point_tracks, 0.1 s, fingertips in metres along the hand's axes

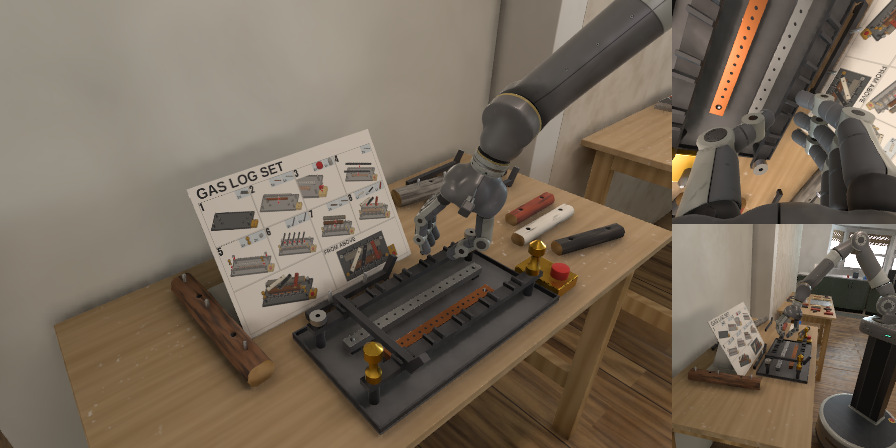R 208 38 895, -28 76 59, -85 -49 22, 26, tips 0 -25 175, 30 23 178, 0 24 178, -30 23 178. Base. Camera 644, -6 -84 -54
0: (470.5, 193.4, 0.824)
1: (452.9, 248.6, 0.890)
2: (431.8, 236.9, 0.900)
3 thumb: (0.000, -0.025, 0.175)
4 index: (0.030, 0.023, 0.178)
5 middle: (0.000, 0.024, 0.178)
6 ring: (-0.030, 0.023, 0.178)
base: (0.000, 0.000, 0.000)

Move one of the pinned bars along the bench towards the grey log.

0: (456.0, 189.1, 0.849)
1: (435.1, 239.1, 0.923)
2: (414.7, 231.6, 0.916)
